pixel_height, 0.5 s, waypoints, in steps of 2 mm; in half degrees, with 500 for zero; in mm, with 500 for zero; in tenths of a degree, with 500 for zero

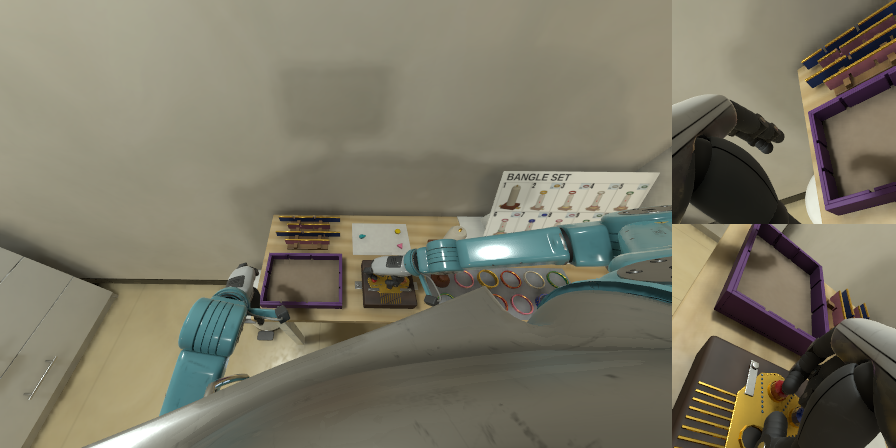R 131 632 241, 0 100 0, -94 0 35, 10, tips 18 29 106, 18 65 108, 7 44 74. L -188 532 166, 0 100 0, 33 0 -94, 96, tips 15 12 123, 21 -106 124, 4 -106 125. Base. Camera 1482, 0 82 57, 100 0 0

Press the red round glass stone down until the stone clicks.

R379281419500500500501t500500500i500500500m500500500 L256294475t500500500 B500500500
